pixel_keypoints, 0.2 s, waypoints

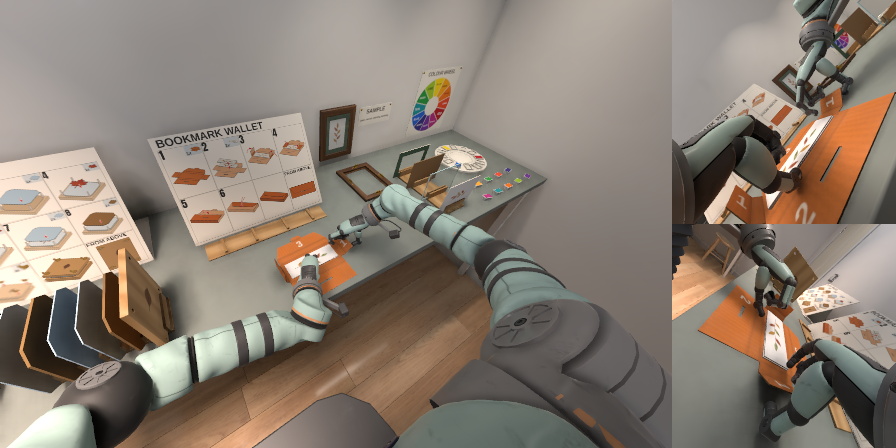R 20 63 737, -26 70 67, -95 -6 -31, 35, tips 13 7 93, 13 72 94, 5 37 62. L -68 118 658, -12 18 98, 6 98 -17, 0, tips 12 -21 102, 16 -27 66, 5 -30 61. Base. Camera 578, 6 -70 -72

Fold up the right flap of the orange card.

R517487499514531501494529497t500500500i500499500m500500500 L475564505474572503474555505t500507501i500500500m500501500 B500500500
